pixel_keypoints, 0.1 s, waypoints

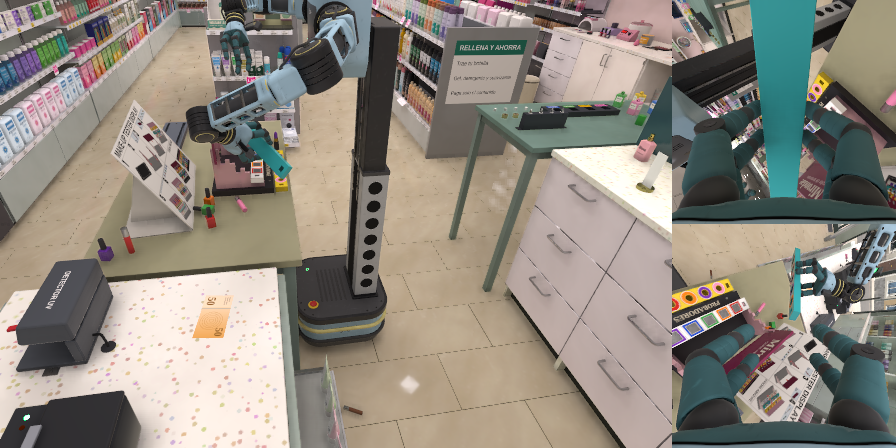R -314 -518 1265, 11 96 -24, -21 -21 -95, 60, tips 19 -38 131, 19 37 131, -19 38 131, -19 -38 131. L -219 -224 1133, 44 5 90, -62 73 27, 35, tips 18 25 130, 19 -26 131, -19 -26 131, -19 25 131. Base. Camera 1610, 3 -81 -58

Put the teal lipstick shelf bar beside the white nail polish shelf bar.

R400210500408269504395244496t500500500i500500500m500500500r500500500 L396366536421361527424343521t500472487i500545472m500545472r500456473 B500500500
